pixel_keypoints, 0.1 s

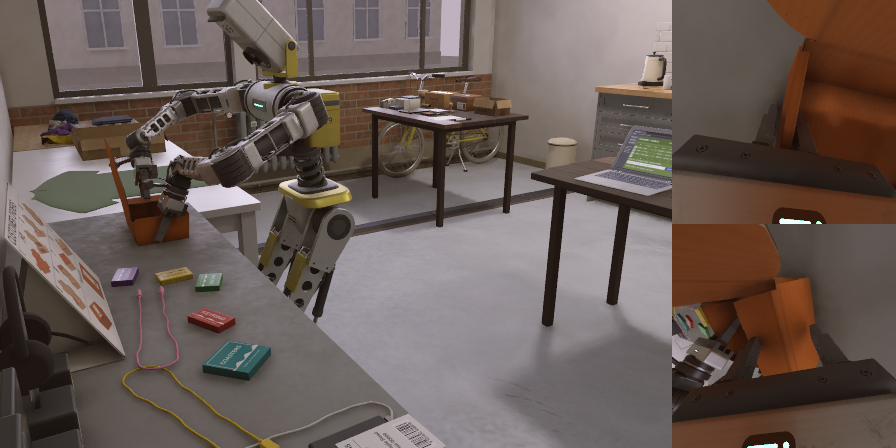R -596 -76 1844, 21 94 -28, -34 34 88, 70. L -504 34 1670, -37 92 7, -42 -24 88, 20. Base. Camera 563, -2 -95 -31

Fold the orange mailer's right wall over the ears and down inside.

R308414491310465499309473496 L338464502322520499323524503 B500500500
